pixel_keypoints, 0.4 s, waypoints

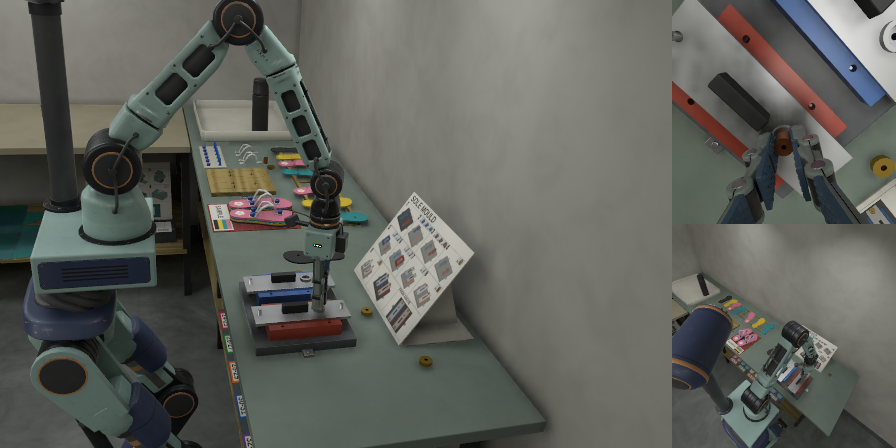R -37 165 1415, -7 91 41, 24 -38 89, 16. Base. Camera 1559, 8 -91 -41

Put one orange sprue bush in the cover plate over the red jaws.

R486537500479617495486601505 B500500500
